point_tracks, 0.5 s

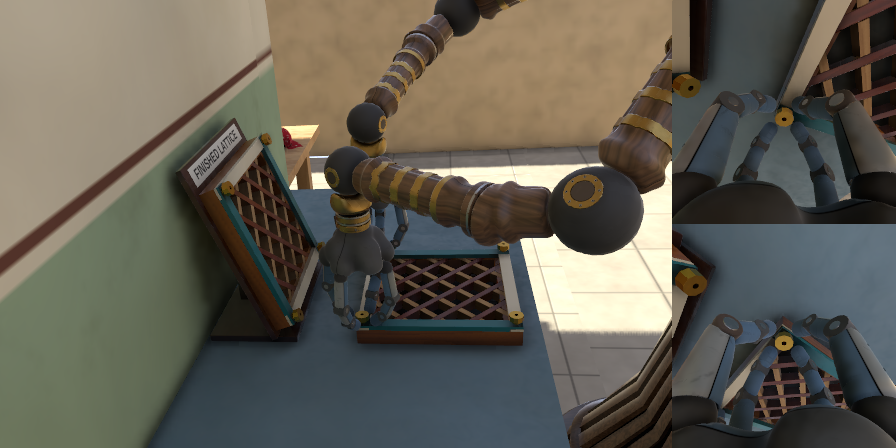R 89 47 1436, 9 90 42, 96 3 -27, 36, tips 0 -28 179, 28 0 179, 0 28 179, -28 0 179. L 48 166 1189, 10 90 42, 52 -41 75, 36, tips 0 28 179, 28 0 179, -1 -28 179, -27 0 179. Base. Camera 713, -9 -90 -42
0: (371.1, 194.5, 1.385)
1: (362.6, 243.4, 1.443)
2: (387.2, 244.3, 1.428)
3: (0.000, -0.028, 0.179)
4: (0.028, 0.000, 0.179)
5: (0.000, 0.028, 0.179)
6: (-0.028, 0.000, 0.179)
10: (355.6, 255.3, 1.138)
11: (368.2, 304.7, 1.210)
12: (353.4, 320.3, 1.167)
13: (0.000, 0.028, 0.179)
14: (0.028, 0.000, 0.179)
15: (-0.001, -0.028, 0.179)
16: (-0.027, 0.000, 0.179)
base: (0.000, 0.000, 0.000)

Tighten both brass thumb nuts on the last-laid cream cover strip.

0: (371.2, 194.6, 1.385)
1: (362.5, 245.8, 1.433)
2: (387.1, 242.1, 1.439)
3: (0.000, -0.029, 0.179)
6: (-0.029, 0.000, 0.178)
10: (355.9, 254.8, 1.139)
11: (362.4, 304.0, 1.214)
12: (359.1, 320.7, 1.163)
14: (0.028, 0.000, 0.178)
15: (0.000, -0.029, 0.179)
16: (-0.028, 0.000, 0.179)
